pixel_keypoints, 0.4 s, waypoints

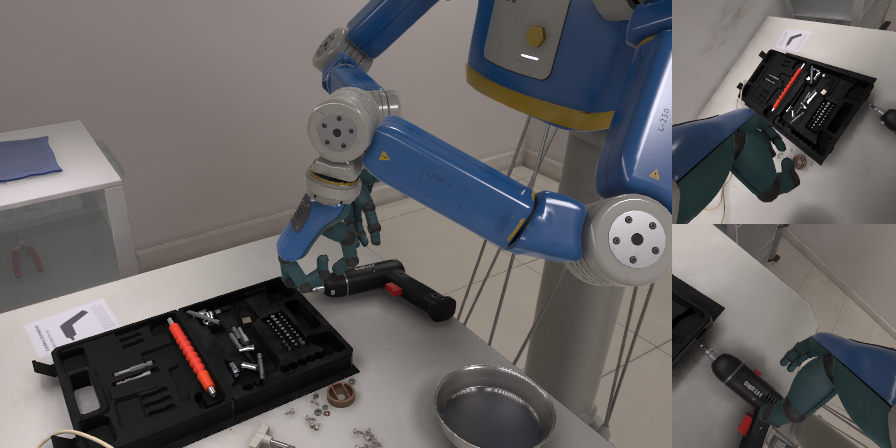R 52 25 1074, 20 98 0, -31 7 95, 66, tips 15 6 124, 21 87 126, 4 88 125. L -5 74 803, 41 72 56, 87 -50 0, 5, tips 18 -32 106, 18 -62 108, 6 -43 74. Base. Camera 620, 0 -88 -48

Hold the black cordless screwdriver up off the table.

R520450489538555502523550491t500512500i500494500m500496500 L454484500505576500485593500t500500500i500500500m500500500 B500500500
